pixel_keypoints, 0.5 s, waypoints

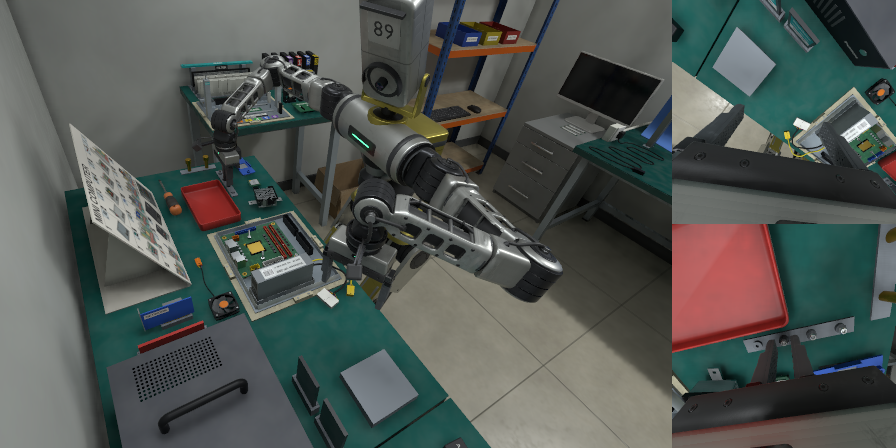R -361 -149 1261, -12 75 64, -53 -60 60, 20. L 32 124 725, -13 75 64, -87 -40 29, 106. Base. Camera 777, 13 -75 -64

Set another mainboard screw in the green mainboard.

R390389504393438509391433499 L527527501 B500500500
